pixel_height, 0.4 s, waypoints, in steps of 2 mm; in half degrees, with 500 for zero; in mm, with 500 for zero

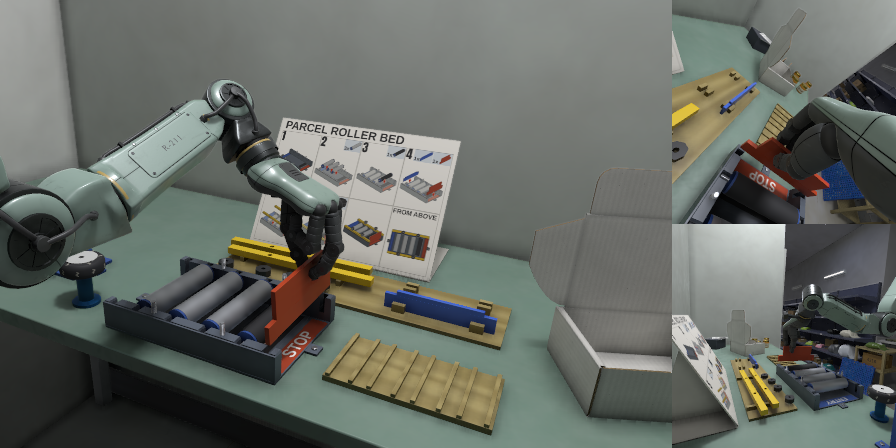R -16 343 728, 9 99 -14, 90 -14 -41, 2, tips 19 44 148, 30 65 150, 7 65 150, -13 52 67. Camera 1283, 2 35 93, 100 -6 0

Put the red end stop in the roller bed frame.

R311267468499500501498t503524491i498488495m500489494r500500500
